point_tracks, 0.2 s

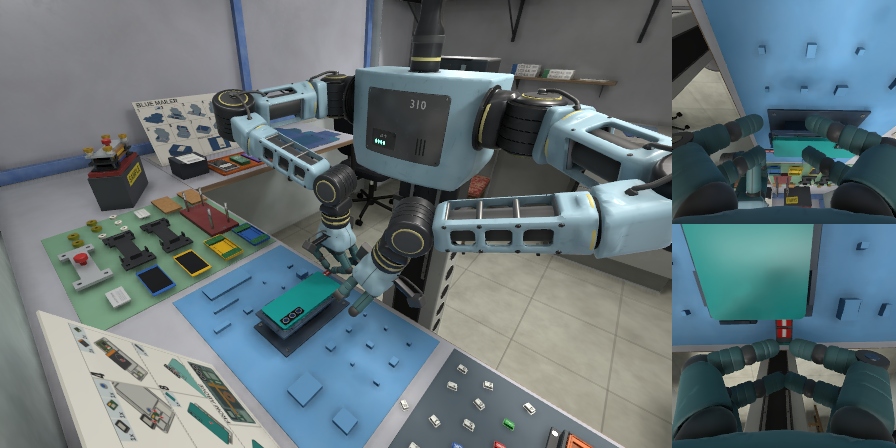R 0 106 723, 1 83 56, -74 -37 56, 7, tips 19 -12 109, 19 12 109, -19 7 108, -19 -6 108. L 44 144 602, -30 64 71, -67 39 -63, 36, tips 19 26 110, 19 -26 111, -19 -26 110, -19 26 111. Base. Camera 506, 0 -86 -52
0: (334.8, 226.1, 0.656)
1: (339.6, 270.6, 0.715)
2: (330.9, 265.3, 0.731)
3: (0.019, -0.012, 0.109)
4: (0.019, 0.012, 0.109)
5: (-0.019, 0.007, 0.108)
6: (-0.019, -0.006, 0.108)
10: (382.5, 263.1, 0.517)
11: (348.2, 304.2, 0.585)
12: (366.0, 288.8, 0.620)
13: (0.019, 0.026, 0.110)
14: (0.019, -0.026, 0.111)
15: (-0.019, -0.026, 0.110)
16: (-0.019, 0.026, 0.111)
base: (0.000, 0.000, 0.000)

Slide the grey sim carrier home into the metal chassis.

0: (333.2, 226.7, 0.652)
1: (336.9, 270.7, 0.714)
2: (330.6, 266.8, 0.725)
3: (0.019, -0.009, 0.107)
4: (0.019, 0.007, 0.106)
5: (-0.019, 0.005, 0.106)
6: (-0.019, -0.004, 0.106)
10: (382.4, 263.0, 0.517)
11: (348.1, 304.1, 0.585)
12: (365.9, 288.7, 0.620)
13: (0.019, 0.026, 0.111)
14: (0.019, -0.027, 0.110)
15: (-0.019, -0.027, 0.110)
16: (-0.019, 0.027, 0.110)
